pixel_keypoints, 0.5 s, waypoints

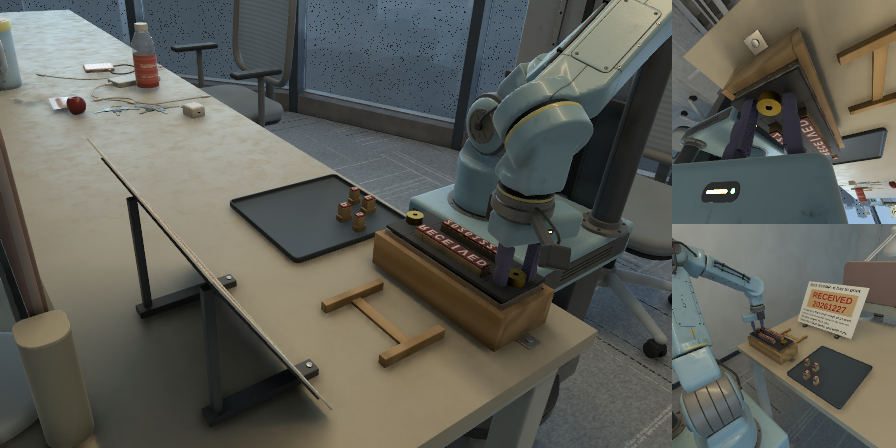R 210 63 679, -5 87 49, -95 12 -30, 30. Camera 1211, 5 -87 -49

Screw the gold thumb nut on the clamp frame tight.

R702451486676564508683600466
